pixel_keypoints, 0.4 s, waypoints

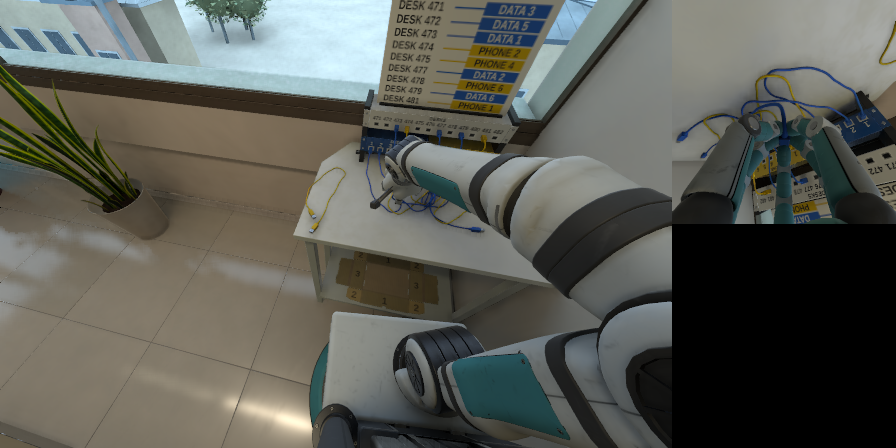R 198 -110 683, 23 7 97, 19 -98 2, 17, tips 0 -13 145, 13 -3 145, 8 11 146, -14 19 145, -12 -4 147. Base. Camera 616, 0 -59 -81

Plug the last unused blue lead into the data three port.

R547406592545423581544412579t500512493i479506487m487482485r511485491l522508485 B500500500
